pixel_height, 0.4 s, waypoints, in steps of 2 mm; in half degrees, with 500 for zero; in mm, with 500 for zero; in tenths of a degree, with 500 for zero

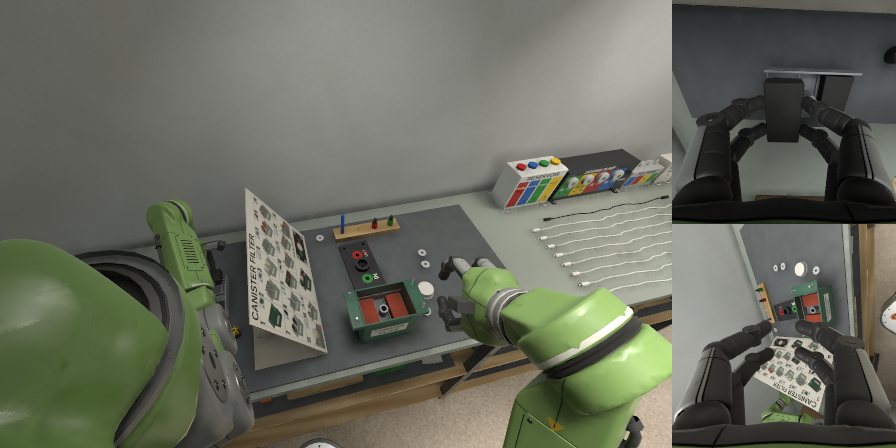R 193 426 244, -1 77 64, -7 64 -77, 25, tips 18 -20 147, 18 20 146, -18 20 147, -18 -20 147. L -383 748 472, 0 100 0, 23 1 -97, 36, tips 18 25 146, 18 -27 146, -18 -27 146, -18 26 146. Base. Camera 1638, 0 74 67, 100 0 0

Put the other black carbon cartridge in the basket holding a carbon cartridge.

R454288606i500500500m500500500r500500500 L206278434488501498485t500483494i500526491m500525492r500477492 B500500500
